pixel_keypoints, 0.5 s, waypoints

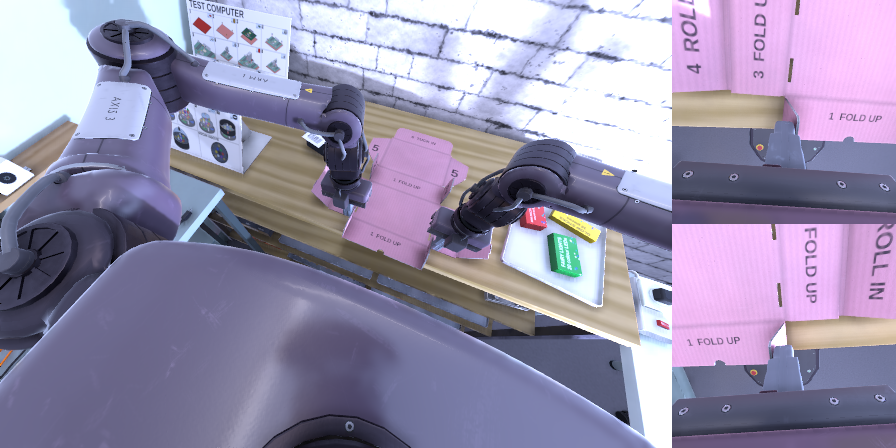R 255 52 564, -7 43 90, 91 40 -12, 0. L 32 -36 610, 8 48 87, 91 32 -26, 0. Base. Head 24 62. Camera 597, 0 -46 -89

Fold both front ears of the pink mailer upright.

R601501588577527571583531572 L523460553527498542517494545 B500500500
